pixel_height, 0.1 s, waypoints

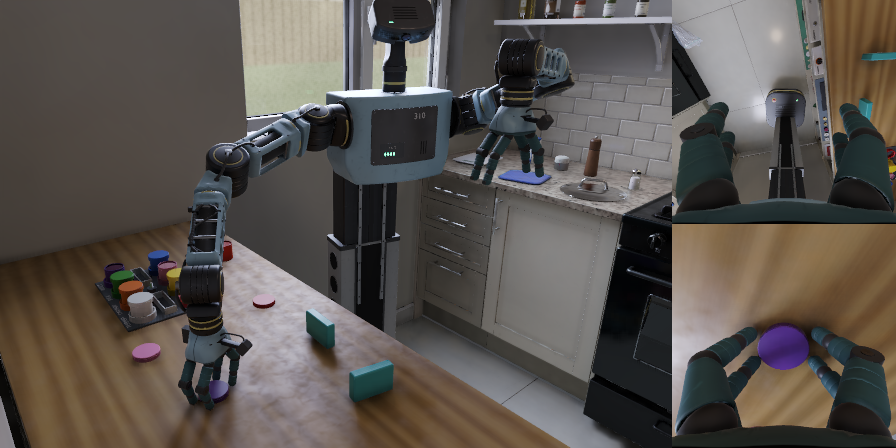R -235 634 803, 0 100 0, -39 0 -92, 56, tips 19 -36 131, 19 36 131, -19 36 131, -19 -35 131. L 345 270 1007, 0 100 0, -91 0 -40, 112, tips 19 66 131, 19 -66 131, -19 -66 131, -19 66 131. Base. Camera 648, 0 35 94, 100 0 0

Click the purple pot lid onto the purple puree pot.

R212388013499500500480t500504500i500495500m500495500r500505500 L506171379
